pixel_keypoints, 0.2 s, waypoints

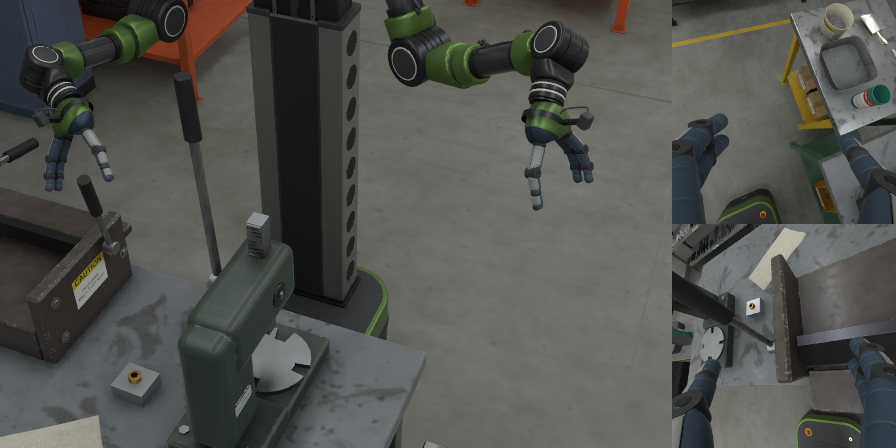R -487 -86 1768, 12 99 0, -84 10 53, 126, tips 0 -75 146, 12 74 147, -12 74 147. L 384 -63 1587, 26 93 27, -73 37 -57, 113, tips 0 66 146, 12 -64 147, -12 -64 147. Camera 1320, -1 -77 -64

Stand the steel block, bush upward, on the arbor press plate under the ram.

R238338500272424500219438500 L683353511673469511718438503t500494500i500506500m500506500
